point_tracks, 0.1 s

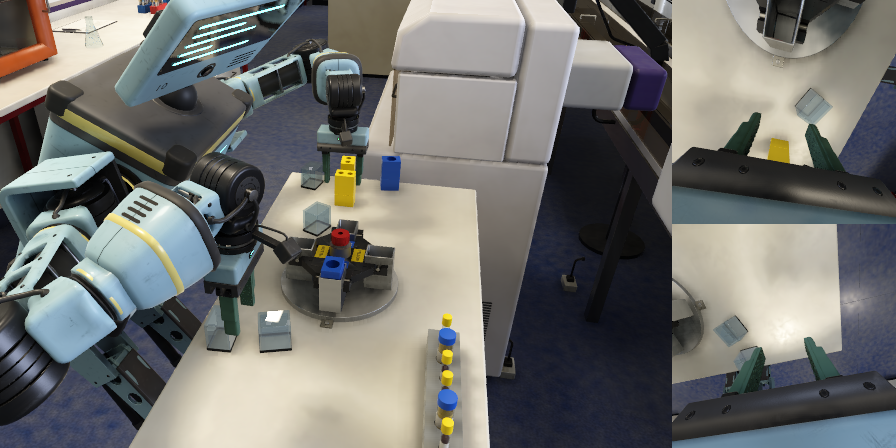R -140 128 811, -2 85 52, -19 51 -84, 55. L 16 -107 1302, 0 86 51, -98 -9 15, 63. Base. Camera 727, 1 -86 -52
0: (232.4, 241.9, 0.748)
1: (247.5, 294.6, 0.842)
2: (230.0, 328.0, 0.779)
10: (342.3, 128.5, 1.240)
11: (324.5, 175.7, 1.308)
12: (359.5, 178.5, 1.296)
base: (0.000, 0.000, 0.000)

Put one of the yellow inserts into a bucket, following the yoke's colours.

0: (232.4, 241.9, 0.748)
1: (247.5, 294.7, 0.842)
2: (229.9, 328.0, 0.779)
10: (344.1, 121.3, 1.287)
11: (326.5, 166.9, 1.355)
12: (360.2, 169.9, 1.343)
